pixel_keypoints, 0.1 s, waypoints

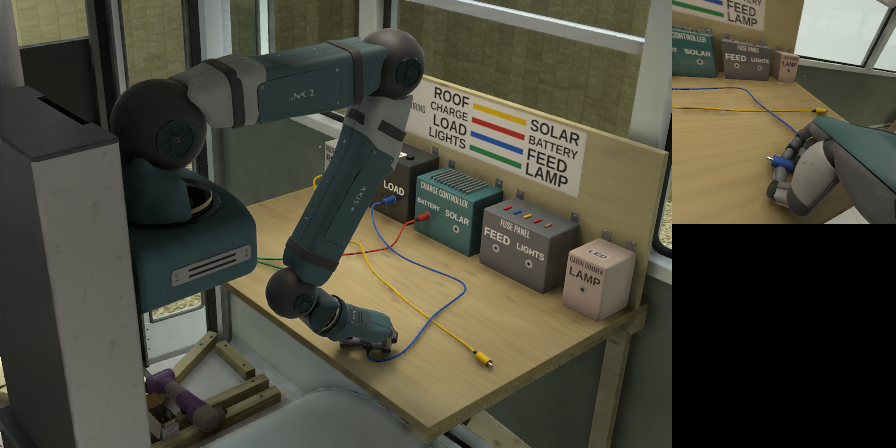R 51 206 1429, 1 56 83, 100 2 -2, 4, tips 18 32 106, 19 58 108, 6 44 74. Base. Camera 806, 1 -90 -44

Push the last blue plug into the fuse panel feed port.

R531632500524683500535683501t501515492i503485491m500500498 B500500500
